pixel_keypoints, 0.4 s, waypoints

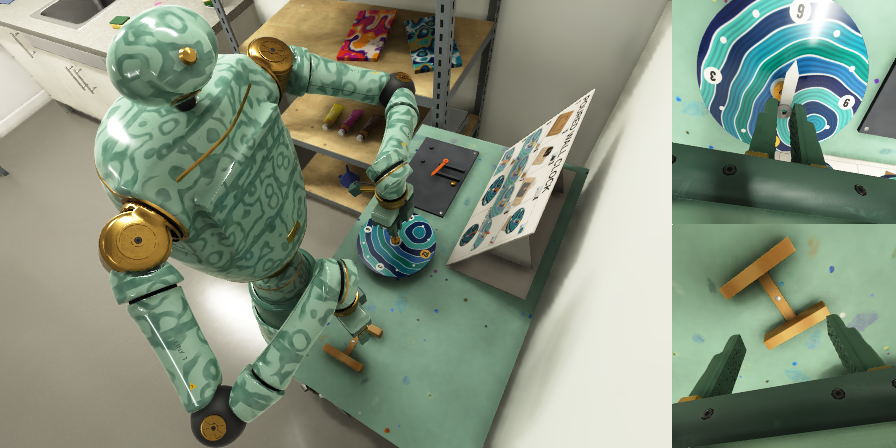R 31 214 835, 16 55 82, -60 -60 53, 80. L 144 11 941, 18 55 81, 55 -74 38, 14. Base. Camera 903, -18 -55 -82

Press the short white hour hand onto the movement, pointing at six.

R505614500 L555462500559502497555511502 B500500500
